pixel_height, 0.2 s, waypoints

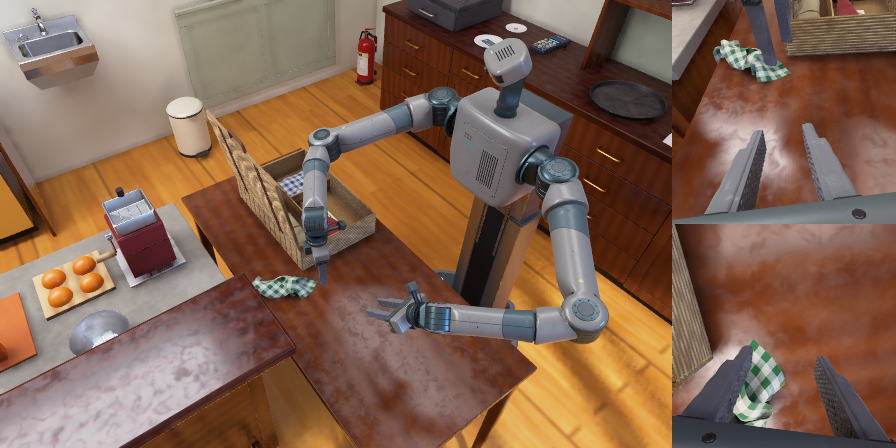R -67 1291 1039, 4 100 3, 25 2 -97, 68. L 106 1237 858, -56 62 56, 71 0 71, 41. Base. Camera 1403, -1 71 70, 100 1 0

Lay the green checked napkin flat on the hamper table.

R319271106500521503498 L376307166 B500500500
